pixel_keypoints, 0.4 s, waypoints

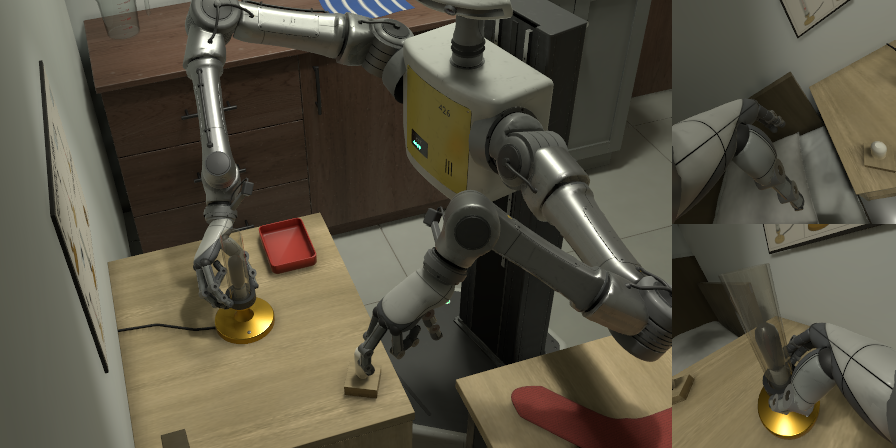R -189 133 1635, 54 84 7, -70 49 -52, 53, tips 13 15 134, 26 84 136, 6 85 136, -11 47 60. L 99 187 1285, 5 76 65, 86 -36 36, 104, tips 9 10 133, 26 -112 135, 6 -113 135, -11 -44 72. Base. Camera 1228, -5 -76 -64

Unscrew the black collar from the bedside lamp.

R352554473405586500399618496t500511498i499495499m500494499r500500500 L564599499597657499530707499t500500500i500500500r500500500
